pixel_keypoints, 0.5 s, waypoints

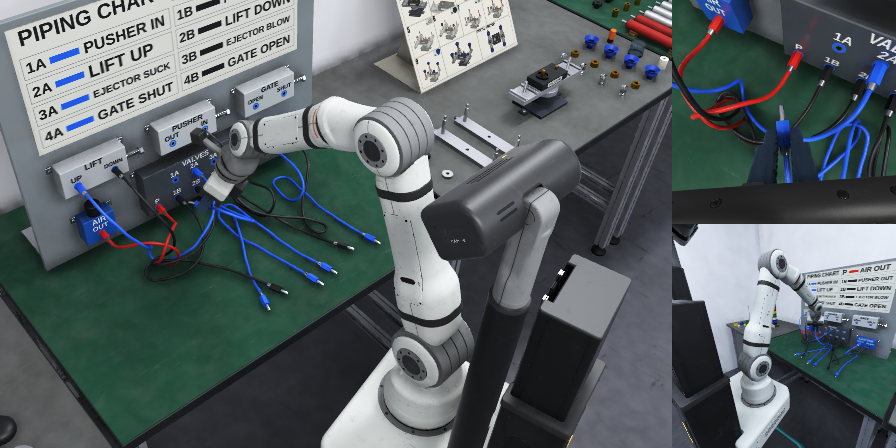R -268 -42 1594, -51 51 69, 30 -65 70, 11. Base. Camera 1222, 4 -72 -69

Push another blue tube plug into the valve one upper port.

R368417520351454534358448527 B500500500
